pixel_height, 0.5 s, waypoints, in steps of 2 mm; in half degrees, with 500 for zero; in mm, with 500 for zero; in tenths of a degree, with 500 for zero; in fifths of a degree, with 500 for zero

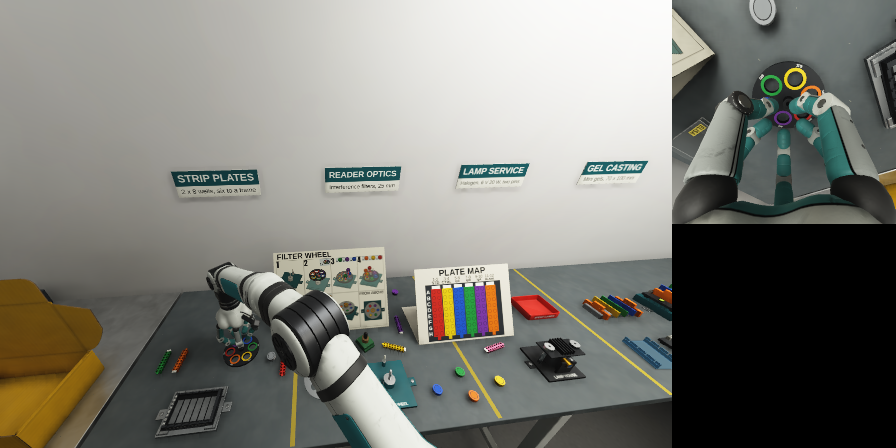R -318 688 524, 0 100 0, -99 0 -11, 32, tips 0 -24 147, 23 -7 147, 14 19 147, -14 19 147, -23 -7 147. Base. Head -6 27. Camera 1601, 0 45 89, 100 0 0

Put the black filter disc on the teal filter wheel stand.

R240345436500500500501t500500500i500500500m500500500r500500500l500500500 B500500500
